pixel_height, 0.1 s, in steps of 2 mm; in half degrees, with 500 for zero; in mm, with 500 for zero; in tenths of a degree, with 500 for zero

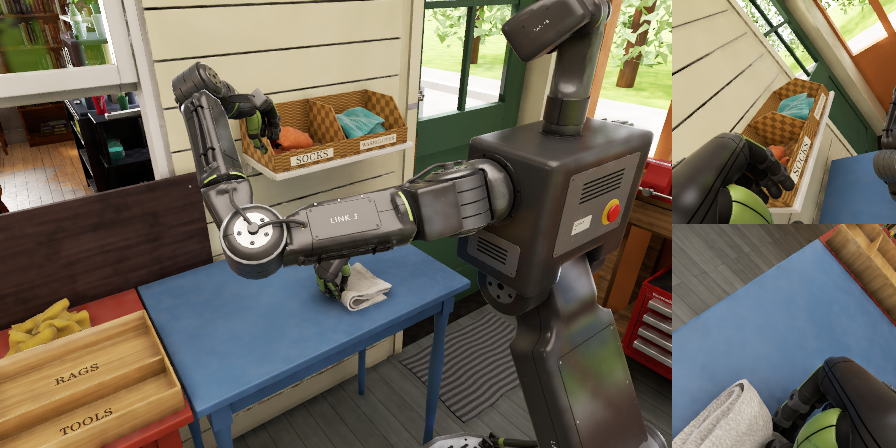R -9 716 976, 9 99 14, -76 16 -63, 3, tips 14 31 124, 21 48 125, 4 50 125, -13 47 122, -28 49 109. L -146 288 927, 16 92 35, -39 38 -84, 28, tips 15 -25 124, 21 -68 125, 4 -69 125, -12 -69 122, -28 -71 109. Base. Camera 1536, -1 46 89, 100 2 0

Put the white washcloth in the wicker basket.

R336292410500500500497t505533486i498483491m501489496r500499500l500500500 L267140624t500500500i500499500m500499500r500500500l500501500 B500500500
